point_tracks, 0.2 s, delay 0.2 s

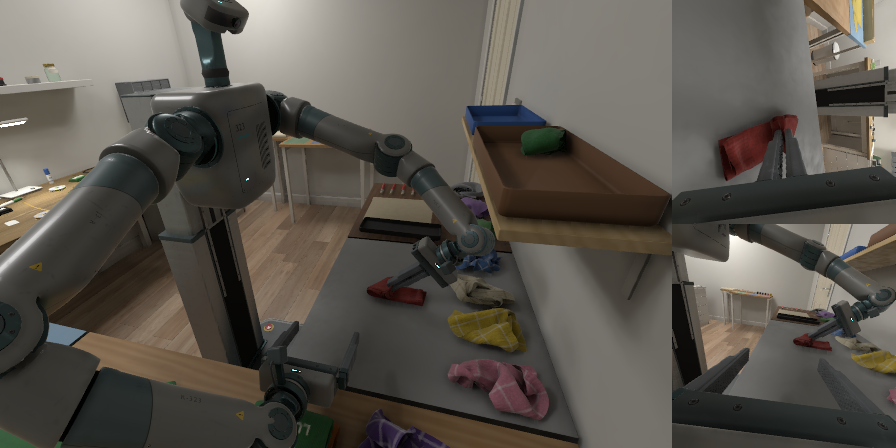R -25 236 685, 28 -23 93, 96 9 -27, 125. L 162 170 906, -66 51 55, -67 -73 -13, 6. Camera 1377, -5 -89 -46
0: (302.3, 370.0, 0.574)
1: (292.0, 327.1, 0.705)
2: (356.5, 339.3, 0.666)
10: (427.2, 264.7, 0.840)
11: (389.4, 279.9, 0.904)
12: (395.3, 286.4, 0.907)

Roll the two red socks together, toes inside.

0: (302.3, 369.9, 0.574)
1: (292.0, 327.1, 0.705)
2: (356.5, 339.2, 0.666)
10: (425.5, 263.0, 0.839)
11: (388.5, 279.4, 0.904)
12: (396.6, 287.4, 0.907)
